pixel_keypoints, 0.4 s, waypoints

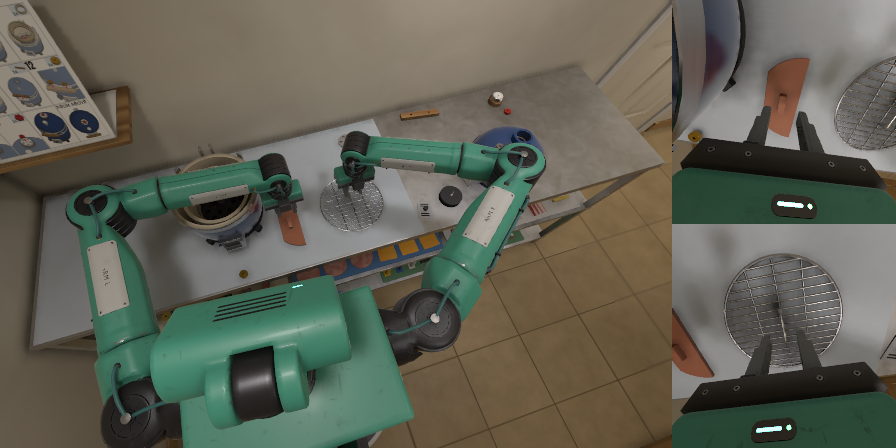R 53 -105 996, 1 41 91, 96 -27 12, 35. L -150 -41 957, 0 41 91, 95 -29 13, 36. Base. Camera 940, -1 -41 -91

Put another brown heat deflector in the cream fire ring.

R516417500 L448471562461493555444501556 B500500500
